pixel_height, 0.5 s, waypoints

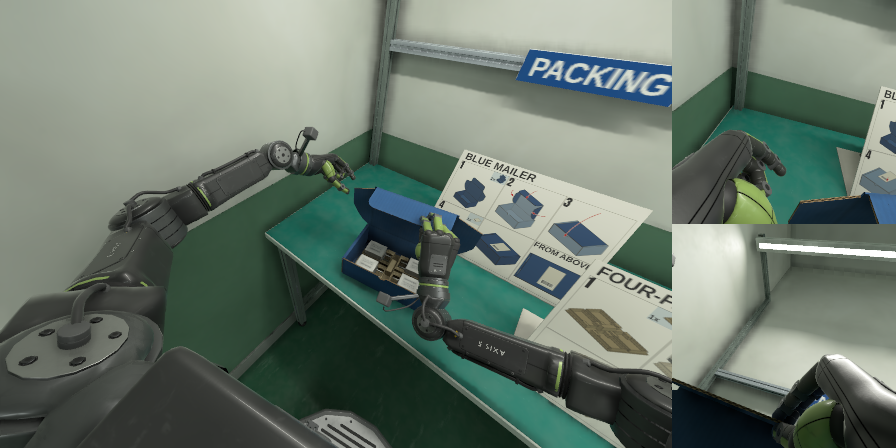R 209 407 411, 10 9 99, 6 -99 9, 0, tips 11 39 124, 17 51 125, 3 55 125, -11 43 56, -22 42 51. L 38 415 581, 72 65 -22, -29 0 -96, 35, tips 15 -12 124, 15 -81 126, 6 -44 74, -10 -40 66, -22 -39 59. Base. Camera 627, 0 71 70, 100 0 0

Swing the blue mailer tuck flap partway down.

R423223212496501502500t506517493i504492497m502489495r500500500l500500500 L348182211500500500501t500500500m500500500r500500500l500501499 B500500499
